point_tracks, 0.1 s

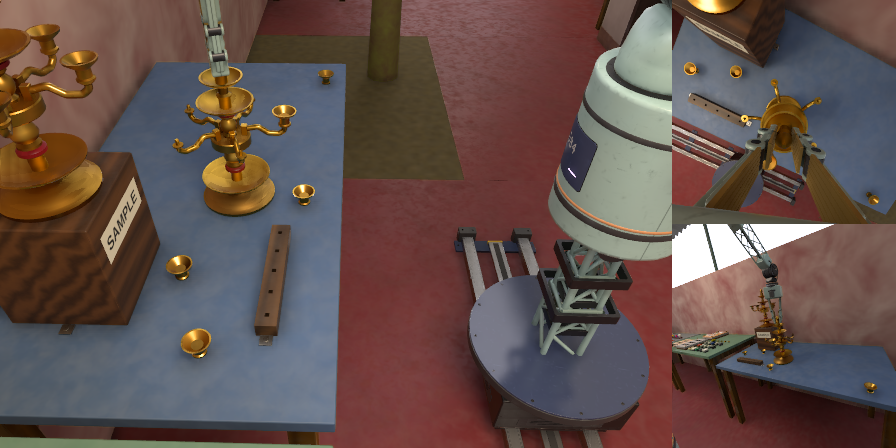R -234 -324 1024, 0 74 67, -29 -64 71, 27. Base. Camera 784, 0 -74 -67
0: (206.8, -3.7, 0.944)
1: (218.5, 64.2, 1.007)
2: (215.5, 54.3, 1.041)
base: (0.000, 0.000, 0.000)

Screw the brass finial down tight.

0: (206.8, -3.7, 0.944)
1: (216.9, 61.3, 1.017)
2: (217.1, 56.9, 1.032)
